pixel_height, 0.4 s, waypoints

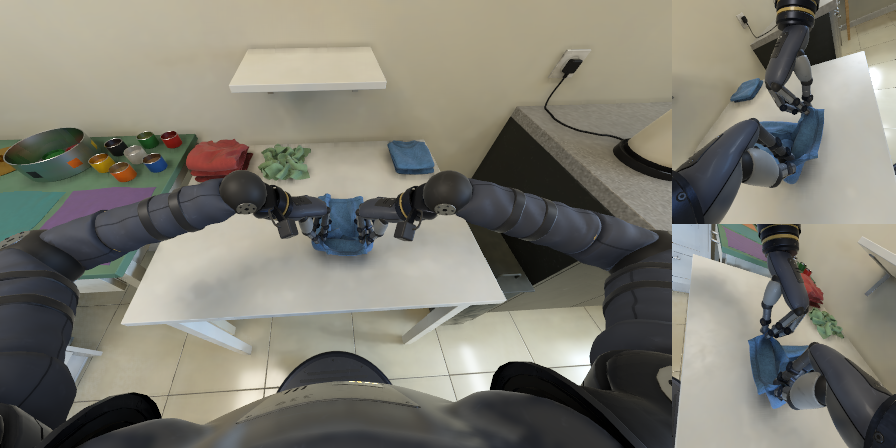R 72 454 298, -10 99 -9, -78 -2 62, 0, tips 13 40 125, 22 51 126, 3 54 125, -12 47 121, -28 49 110. L -40 454 304, 12 99 -9, -77 4 -63, 0, tips 17 -38 125, 22 -52 126, 8 -52 126, -12 -47 122, -28 -49 109. Base. Camera 557, 0 80 60, 100 0 0

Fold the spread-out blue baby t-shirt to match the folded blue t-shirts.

R365237102t507539478i497477489m501489495r500501501l500500500 L319236102500500500500t504459478i496524488m497513493r500499500l500499500 B500500500
